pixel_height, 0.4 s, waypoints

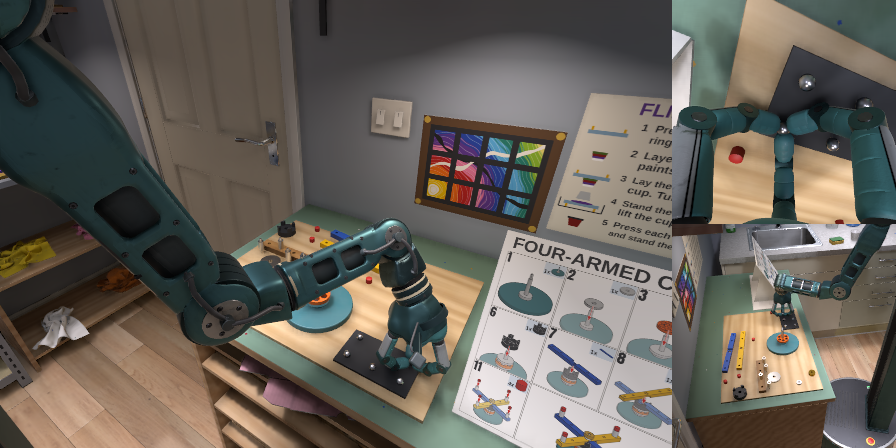R 127 534 421, 0 100 0, -75 0 66, 9, tips 0 -13 136, 11 6 136, -11 6 136. Base. Camera 547, -1 50 87, 100 1 0

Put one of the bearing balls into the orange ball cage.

R408358025500500500491t500501499i497499498m503498498 B500500500
